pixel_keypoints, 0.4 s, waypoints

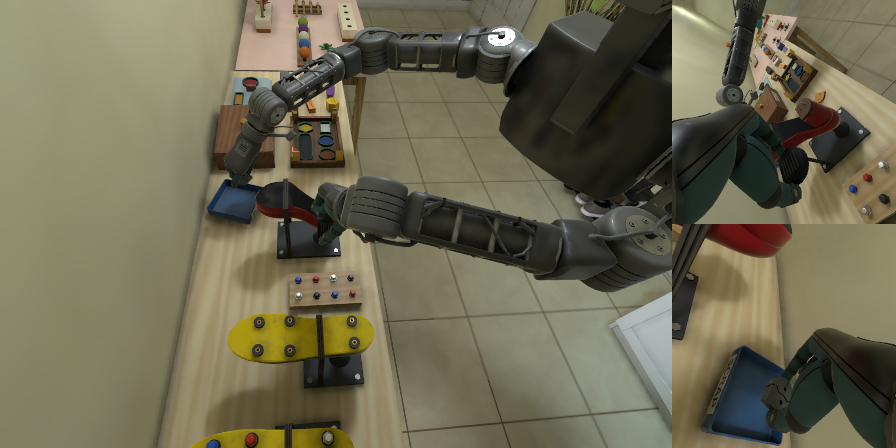R -266 -129 947, -30 39 87, -50 71 -49, 24, tips 15 19 124, 15 73 125, 6 44 63, -10 43 55. L -25 6 657, -44 56 70, 8 80 -59, 23, tips 15 -20 124, 15 -72 126, 6 -45 62, -11 -43 55. Base. Camera 804, 6 -60 -80

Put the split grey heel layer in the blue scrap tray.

R401419527402444522393452531t501512498i501488498m500500500r500500500 L515446500487512507486495493t501487498i501513497m500500500r500500500 B500500500
